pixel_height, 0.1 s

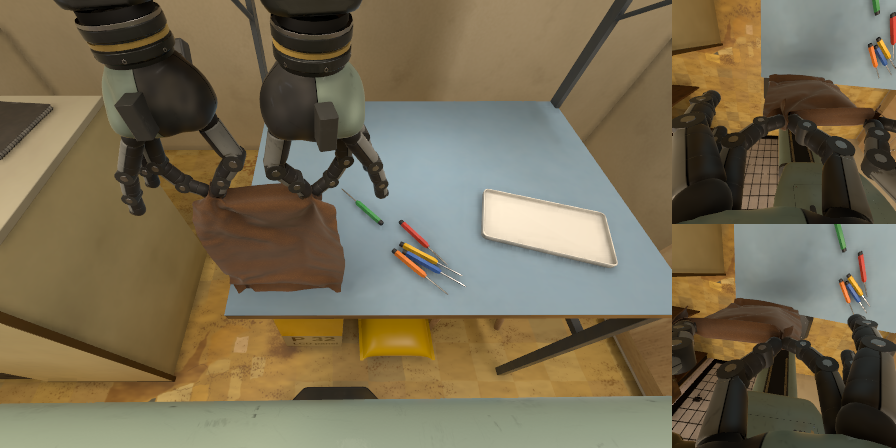R -26 267 243, -5 100 -1, 96 5 26, 0, tips 0 -11 145, 23 77 145, 0 4 147, -23 78 145. L -151 268 240, 5 99 -9, 100 -5 3, 0, tips 0 11 143, 23 -77 145, 0 -6 143, -23 -78 145. Base. Camera 578, 0 82 57, 100 0 0

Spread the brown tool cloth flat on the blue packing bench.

R313191301500500500500t500514494i500500500m500479488r500499500 L209193300t500478488i500500500m500528482r500500500 B500500500
